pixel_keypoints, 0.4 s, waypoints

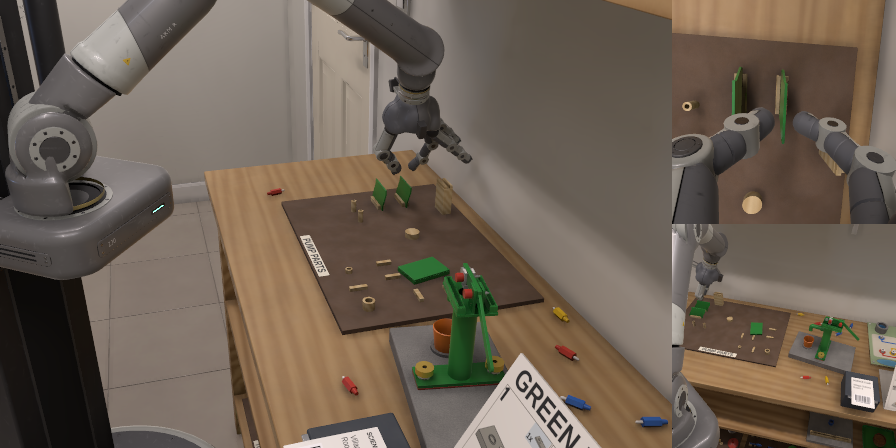R 146 -128 1483, -2 67 74, 96 -19 20, 16, tips 0 -21 176, 30 124 157, 0 18 178, -30 125 157. Camera 675, 0 -89 -46

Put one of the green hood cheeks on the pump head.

R573363519559430518577425518t500500500i500500500m500501499r500500500
